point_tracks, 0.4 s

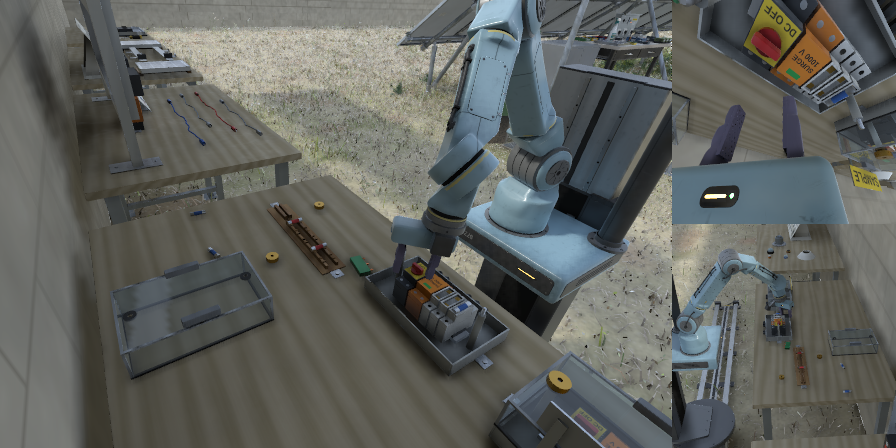R 159 82 633, -15 86 48, 98 19 -3, 47. Base. Camera 524, 5 -83 -56
0: (446.6, 209.4, 0.576)
1: (407.1, 266.0, 0.634)
2: (444.7, 273.5, 0.632)
base: (0.000, 0.000, 0.000)

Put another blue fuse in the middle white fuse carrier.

0: (407.0, 197.9, 0.605)
1: (370.8, 249.1, 0.671)
2: (400.7, 267.2, 0.638)
